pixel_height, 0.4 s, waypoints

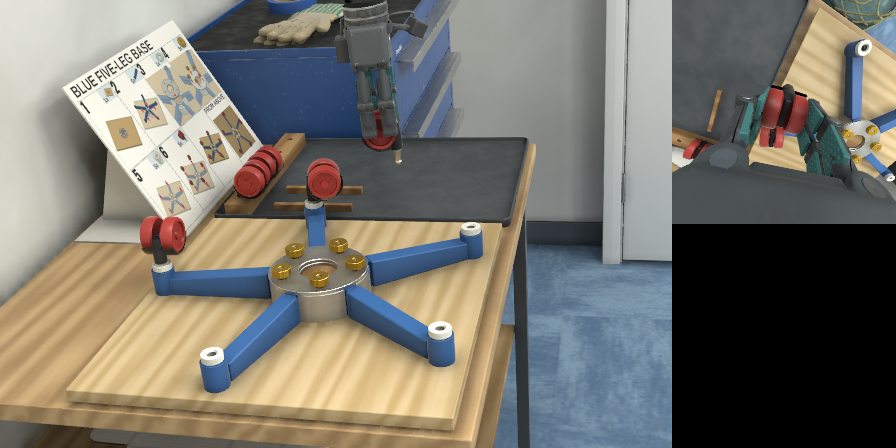R 19 469 1379, 5 100 -3, -9 -3 -100, 47. Base. Camera 657, -4 42 91, 99 10 0

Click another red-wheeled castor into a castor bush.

R405128185500412502490 B500500500
